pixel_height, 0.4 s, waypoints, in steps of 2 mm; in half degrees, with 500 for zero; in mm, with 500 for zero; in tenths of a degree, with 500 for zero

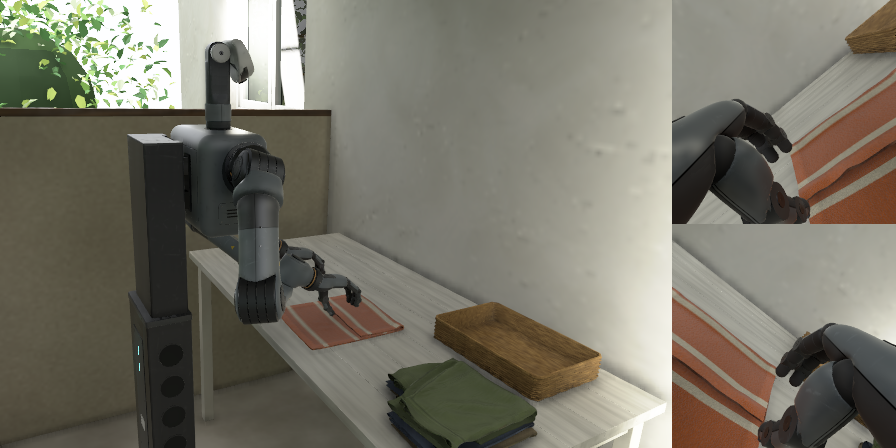R 41 641 1448, 32 93 19, 80 -37 47, 50, tips 17 14 124, 27 80 125, 6 80 124, -16 80 121. L -54 642 1653, 34 93 15, -84 37 -41, 50, tips 17 -13 124, 27 -80 124, 6 -80 124, -16 -80 121. Base. Camera 1548, 1 27 96, 100 -4 0

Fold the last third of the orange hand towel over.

R339304454500500500501t500500500i500500500m500500500r500500500 L310277454500500500501t500501500i500499500m500500500r500500500 B439500500
